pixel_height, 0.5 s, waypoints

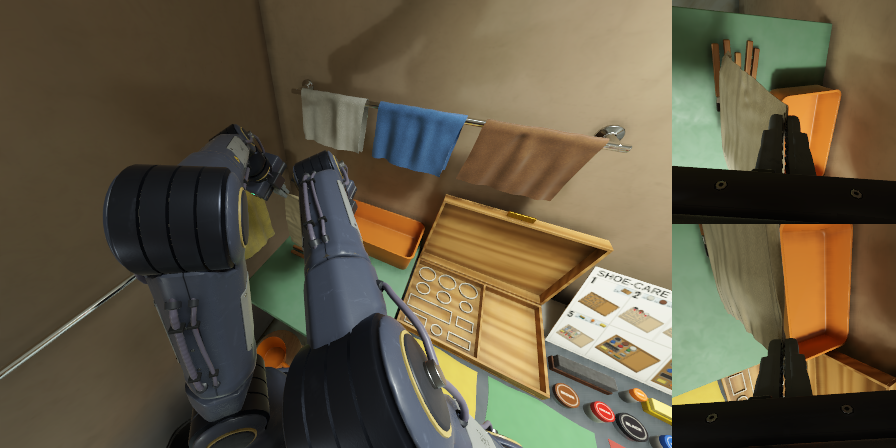R 24 408 432, 25 86 45, 43 -51 74, 2. L -156 408 539, 26 86 44, 43 -51 74, 3. Base. Head 15 45. Camera 736, 0 71 71, 100 0 0

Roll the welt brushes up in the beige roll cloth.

R373219330501500499502 L307194330501500499502 B500500500 E501500
